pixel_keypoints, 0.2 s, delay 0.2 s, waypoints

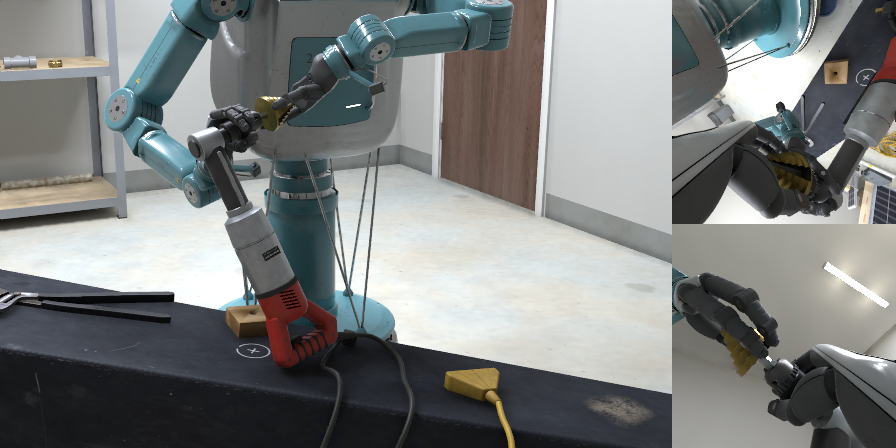R -148 -161 1616, 61 5 -79, -31 -90 -30, 10, tips 15 34 125, 21 64 125, 4 54 125. L -114 -195 1674, -73 43 -53, 42 -33 -85, 53, tips 16 -12 125, 22 -80 125, 4 -80 125. Camera 1101, 0 -96 -27

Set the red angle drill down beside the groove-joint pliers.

R377360500415366499411349501t507544473i499470486m501485491 L484297499441323502429345495t505441474i499542484m501523493
